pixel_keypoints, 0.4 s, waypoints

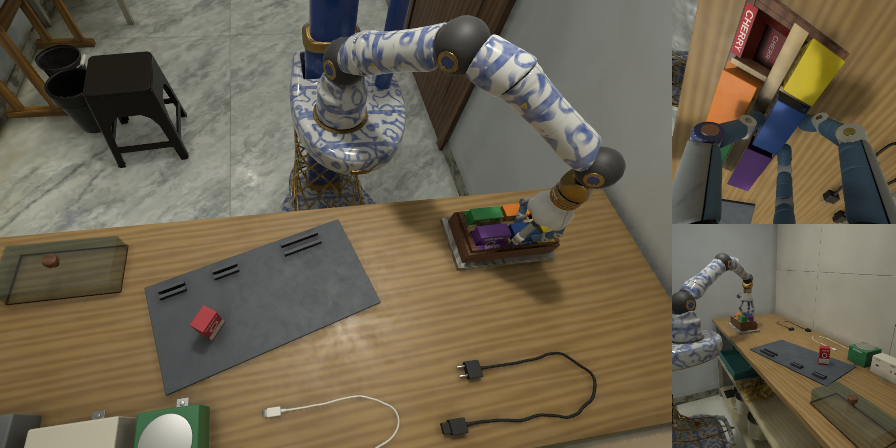R 454 21 853, -6 48 87, 14 87 -47, 41, tips 0 -33 147, 23 13 146, -22 14 146. Base. Camera 1610, 6 -50 -87

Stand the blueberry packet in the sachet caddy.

R716472500681492503693531497t500497499i505503500m496502500 B500500500
